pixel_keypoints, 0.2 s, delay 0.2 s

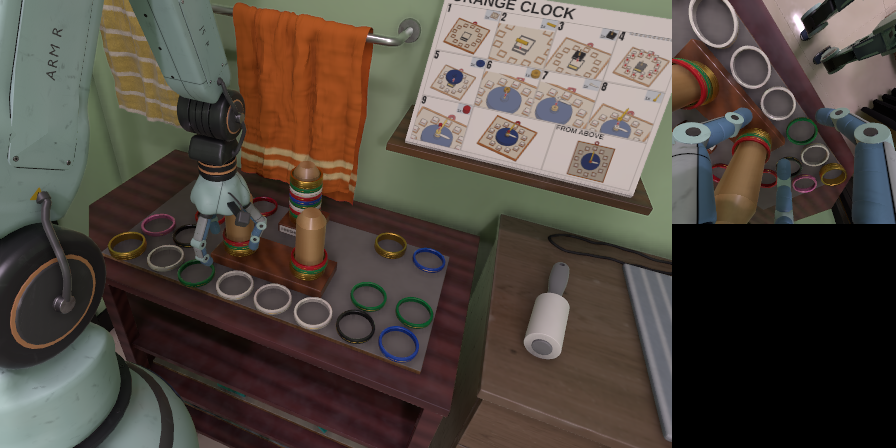R -201 34 764, -9 78 62, -99 -2 -11, 81, tips 0 -49 146, 42 24 146, -42 24 147. Base. Camera 1411, 8 -78 -62

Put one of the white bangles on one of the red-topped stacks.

R393496577424565576369570564t500499500i501500500m500501500
